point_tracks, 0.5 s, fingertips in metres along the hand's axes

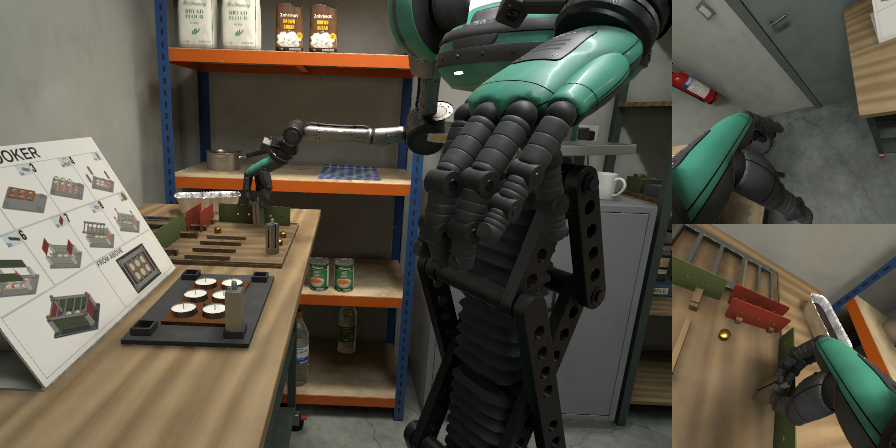R -212 -58 1258, -3 97 25, -89 -14 43, 17, tips 16 32 124, 24 64 125, 6 64 125, -10 40 59, -21 40 53. L 112 6 314, -3 97 23, 88 -9 47, 96, tips 15 12 123, 21 -106 124, 4 -106 125, -13 -107 122, -28 -104 102. Base. Camera 1191, 3 -97 -24
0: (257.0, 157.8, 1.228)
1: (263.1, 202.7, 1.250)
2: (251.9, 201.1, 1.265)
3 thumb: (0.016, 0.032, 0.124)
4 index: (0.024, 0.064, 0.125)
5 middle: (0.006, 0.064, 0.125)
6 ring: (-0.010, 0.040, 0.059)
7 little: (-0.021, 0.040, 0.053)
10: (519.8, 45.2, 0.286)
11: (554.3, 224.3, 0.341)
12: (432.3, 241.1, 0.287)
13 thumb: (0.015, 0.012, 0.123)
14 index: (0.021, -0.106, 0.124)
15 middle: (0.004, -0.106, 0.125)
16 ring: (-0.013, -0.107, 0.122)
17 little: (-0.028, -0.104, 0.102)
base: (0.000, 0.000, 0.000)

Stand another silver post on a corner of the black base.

0: (256.8, 134.1, 1.162)
1: (261.2, 181.5, 1.187)
2: (253.7, 180.8, 1.196)
3 thumb: (0.017, 0.047, 0.119)
4 index: (0.023, 0.057, 0.123)
5 middle: (0.006, 0.056, 0.122)
6 ring: (-0.010, 0.041, 0.056)
7 little: (-0.021, 0.041, 0.052)
10: (520.2, 45.2, 0.285)
11: (554.5, 224.5, 0.341)
12: (432.4, 241.3, 0.287)
